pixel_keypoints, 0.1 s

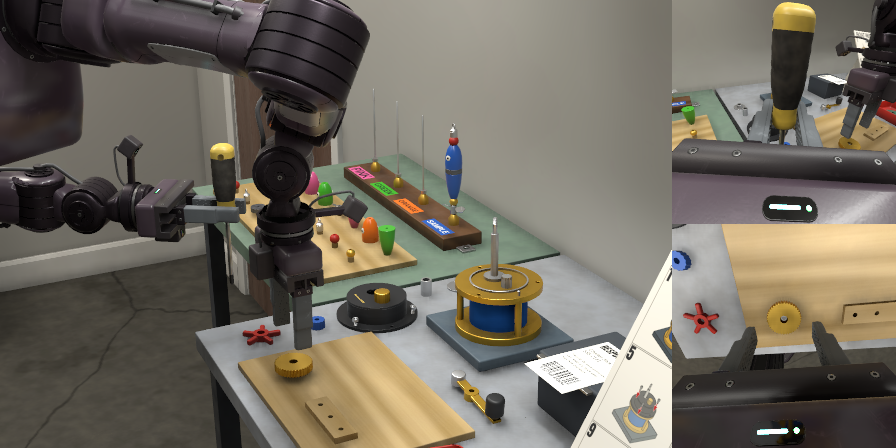R -54 127 1385, 3 93 36, 40 32 -86, 63. L -140 -19 1526, 98 4 -20, -20 37 -91, 23. Base. Camera 693, -4 -93 -36

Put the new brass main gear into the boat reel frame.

R452548507 L315474500395482507400474493 B500500500
